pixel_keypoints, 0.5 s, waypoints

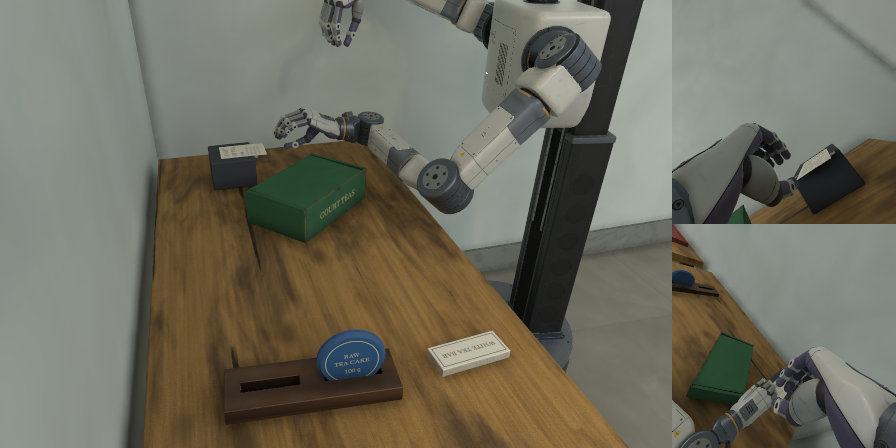R 14 -432 1246, -13 90 41, -77 16 -61, 14, tips 15 32 124, 21 61 126, 4 61 125, -12 62 122, -27 64 109. L -132 -217 1349, -83 55 10, 51 68 53, 27, tips 15 -26 125, 21 -68 125, 4 -67 126, -13 -68 122, -27 -70 109. Base. Camera 607, 0 -86 -51

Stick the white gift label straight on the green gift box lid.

R512145500512226501499224498t500500500i500500500m500500500r500500499 L482339523448387521439370524i500500500m500500500r500498500l500500500 B500500500
